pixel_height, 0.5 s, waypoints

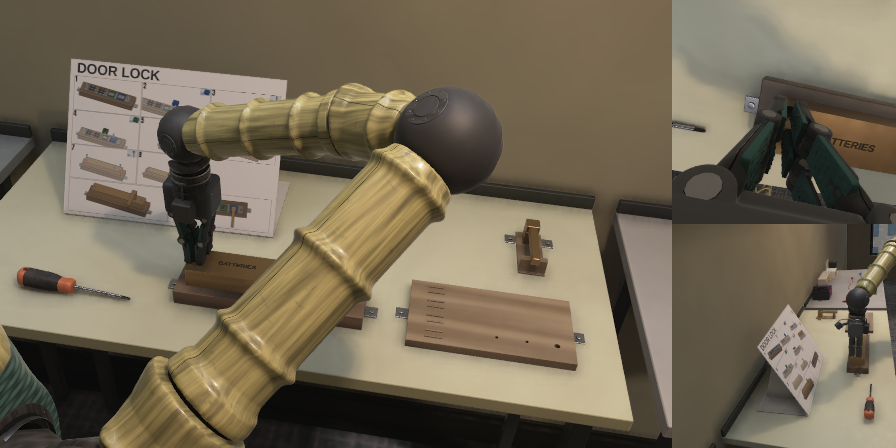R -199 825 973, 1 100 2, 97 0 -23, 7. Base. Camera 910, 3 62 79, 100 -5 0

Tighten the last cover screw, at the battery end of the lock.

R202250085501623500493 B500500500
